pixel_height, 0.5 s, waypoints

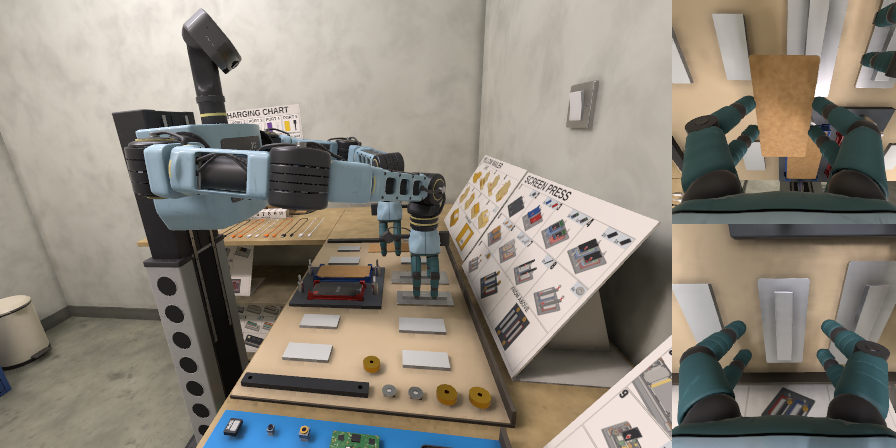R 174 355 644, -1 100 0, 19 0 98, 78, tips 19 -47 131, 19 47 131, -19 47 131, -19 -47 131. L 127 322 800, 1 100 0, -19 0 -98, 56, tips 19 36 131, 19 -36 131, -19 -36 131, -19 36 131. Base. Camera 410, -3 29 96, 100 9 0

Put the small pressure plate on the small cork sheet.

R423281054500500499501t500500500i500500500m500501500 L356257091500500501484t500494500i500511499m500510499r500489499 B500500500
